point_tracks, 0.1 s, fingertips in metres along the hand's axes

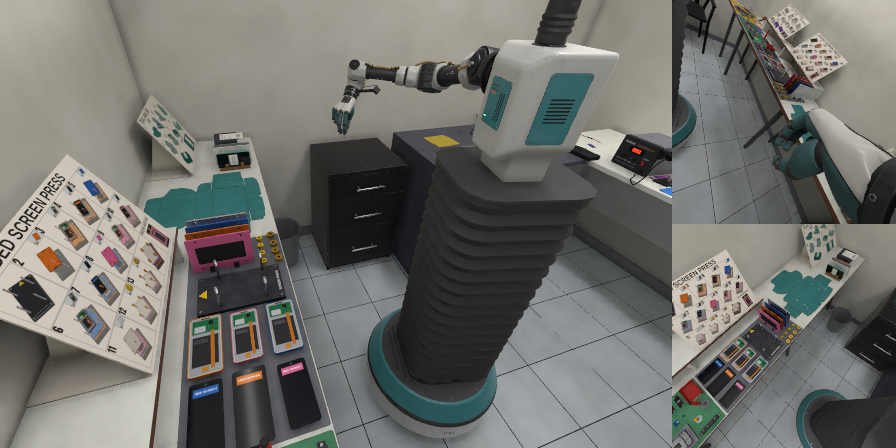R 35 -394 1334, -11 89 45, -42 37 -83, 14, tips 15 32 125, 24 61 125, 6 61 125, -10 40 66, -21 39 59. Base. Camera 702, 3 -80 -60
0: (346.9, 99.5, 1.280)
1: (344.8, 129.2, 1.348)
2: (341.6, 130.1, 1.320)
3 thumb: (0.015, 0.032, 0.125)
4 index: (0.024, 0.061, 0.125)
5 middle: (0.006, 0.061, 0.125)
6 ring: (-0.010, 0.040, 0.066)
7 little: (-0.021, 0.039, 0.059)
base: (0.000, 0.000, 0.000)

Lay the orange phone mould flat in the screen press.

0: (347.8, 103.1, 1.285)
1: (345.6, 132.6, 1.352)
2: (342.7, 133.6, 1.324)
3 thumb: (0.015, 0.033, 0.124)
5 middle: (0.006, 0.060, 0.126)
7 little: (-0.022, 0.039, 0.060)
